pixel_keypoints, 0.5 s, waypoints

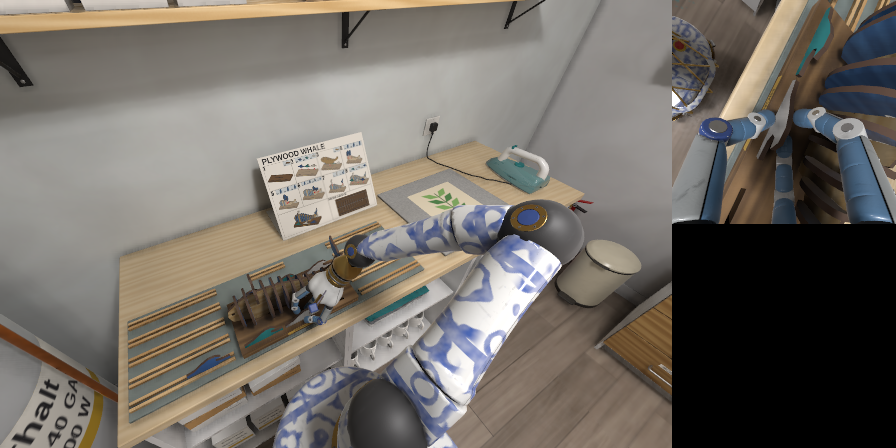R -83 233 734, -55 69 47, -49 -72 49, 22, tips 0 -19 146, 17 10 147, -16 10 146. Base. Camera 731, 0 -74 -68

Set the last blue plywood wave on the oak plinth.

R494588421473640434464613437t500498500i502501500m498501500
